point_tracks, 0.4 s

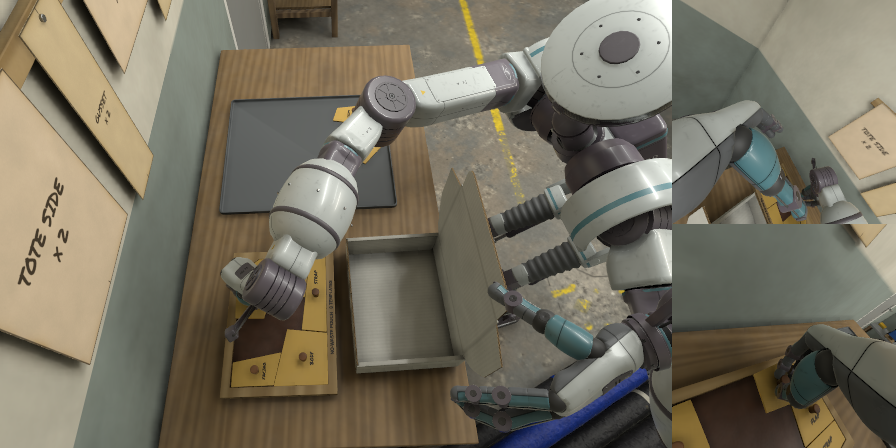R -189 163 940, 3 51 86, -66 -63 40, 5, tips 21 44 153, 34 71 155, 9 68 155. L 190 154 542, -82 -22 52, 43 -85 31, 119, tips 21 14 152, 30 -130 154, 6 -130 154. Base. Camera 1834, -1 -49 -87
0: (237.7, 274.2, 0.837)
1: (253.4, 300.1, 0.935)
2: (247.0, 292.3, 0.945)
3: (0.021, 0.044, 0.153)
4: (0.034, 0.071, 0.155)
5: (0.009, 0.068, 0.155)
10: (588.9, 381.8, 0.479)
11: (499.2, 293.8, 0.563)
12: (464.8, 395.4, 0.521)
13: (0.021, 0.014, 0.152)
14: (0.030, -0.130, 0.154)
15: (0.006, -0.130, 0.154)
base: (0.000, 0.000, 0.000)

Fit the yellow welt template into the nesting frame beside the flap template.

0: (240.5, 282.6, 0.858)
1: (254.5, 306.1, 0.958)
2: (249.5, 299.8, 0.966)
3: (0.022, 0.048, 0.152)
4: (0.034, 0.068, 0.154)
5: (0.009, 0.066, 0.154)
10: (588.9, 382.1, 0.479)
11: (499.5, 294.0, 0.563)
12: (464.9, 395.4, 0.521)
13: (0.021, 0.013, 0.152)
